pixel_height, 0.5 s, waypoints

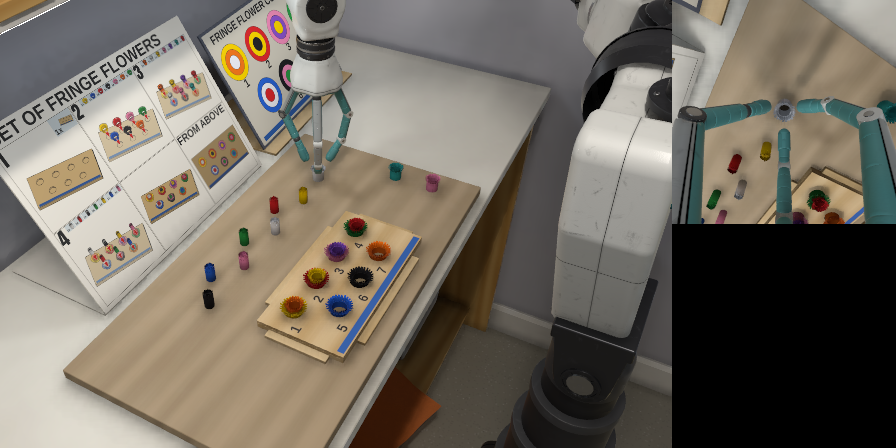R -30 694 968, 0 100 0, 89 0 -46, 34, tips 0 -23 200, 20 12 199, -20 12 200. Base. Camera 756, 0 66 75, 100 0 0

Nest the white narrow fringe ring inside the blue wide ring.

R317167043i500500500m500500500 B500500500
